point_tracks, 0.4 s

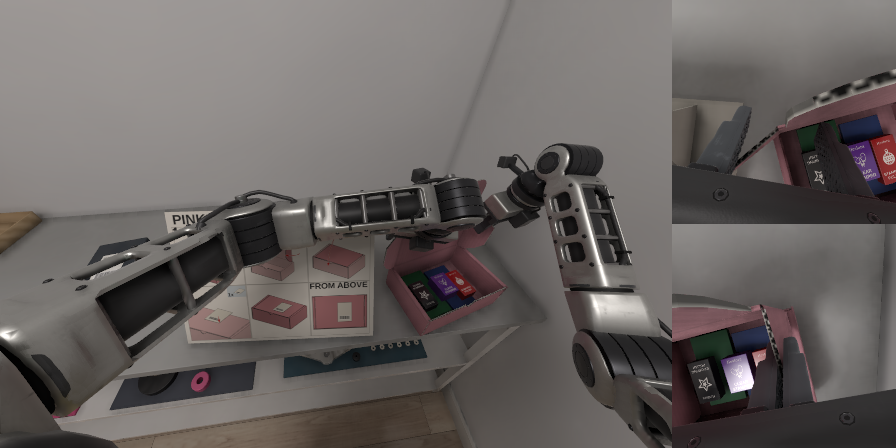R 353 8 542, -10 50 86, 95 -22 24, 2. L 154 29 507, -5 27 96, 99 14 1, 56. Base. Head 10 42. Camera 545, 0 -74 -67
0: (521.1, 196.4, 0.438)
1: (477.3, 227.5, 0.539)
2: (484.5, 225.4, 0.544)
10: (426.4, 221.4, 0.391)
11: (419.9, 238.2, 0.507)
12: (386.5, 233.7, 0.507)
base: (0.000, 0.000, 0.000)
head: (0.176, 0.733)

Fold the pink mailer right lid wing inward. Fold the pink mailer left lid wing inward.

0: (513.0, 197.5, 0.437)
1: (473.3, 227.8, 0.540)
2: (481.0, 227.1, 0.542)
10: (418.7, 242.1, 0.405)
11: (410.2, 239.6, 0.527)
12: (381.1, 242.1, 0.521)
head: (0.173, 0.732)
